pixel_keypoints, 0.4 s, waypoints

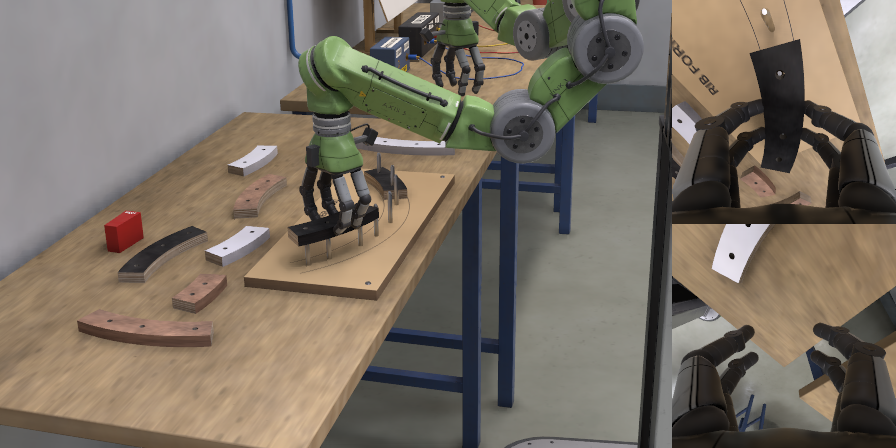R 268 -307 2327, 5 93 37, -49 -30 82, 65, tips 18 -40 146, 18 41 146, -18 41 147, -18 -40 146. L 1 -7 1704, 4 92 38, 64 27 -73, 37, tips 18 26 146, 18 -28 146, -18 -27 146, -18 26 146. Base. Camera 710, -5 -93 -37

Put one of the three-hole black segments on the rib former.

R619211500632298499608286501t500499500i500500500m500501500r500500500 L496416507508524510491514504t500472489i500540482m500540482r500462483 B500500500
